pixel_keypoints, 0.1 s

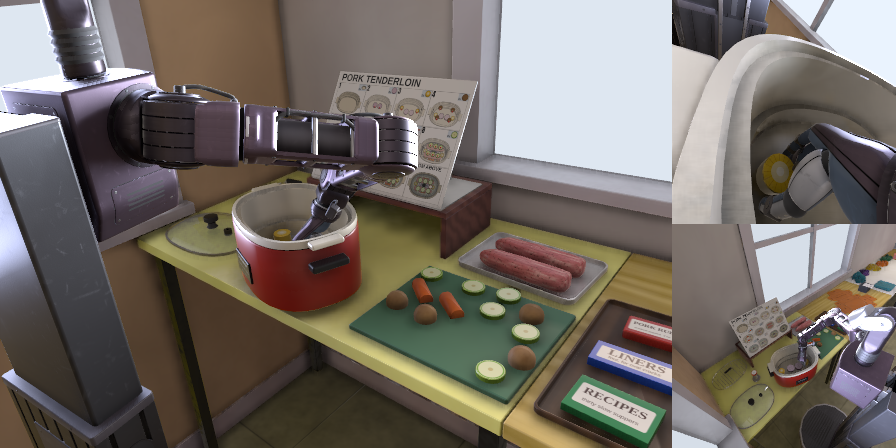R -44 94 1127, 25 94 25, -94 18 28, 35, tips 12 7 105, 12 72 106, 5 37 62, -9 34 54, -18 33 49. Base. Camera 628, -8 -90 -43

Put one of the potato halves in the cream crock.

R463483497491558496465564498t500500500i500501500m500500500r500500501l500500501
